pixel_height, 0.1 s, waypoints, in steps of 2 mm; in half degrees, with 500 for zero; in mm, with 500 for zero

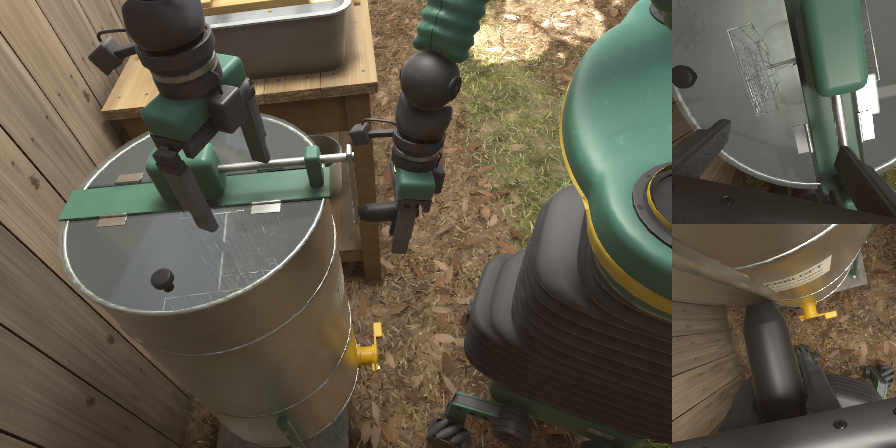R 35 577 445, -17 97 -18, -1 18 98, 31. L -169 375 388, 0 100 0, 42 0 91, 110. Camera 1433, -9 76 64, 99 11 0

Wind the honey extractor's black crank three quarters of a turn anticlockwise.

R396227430500500500469 L233184529500500500500
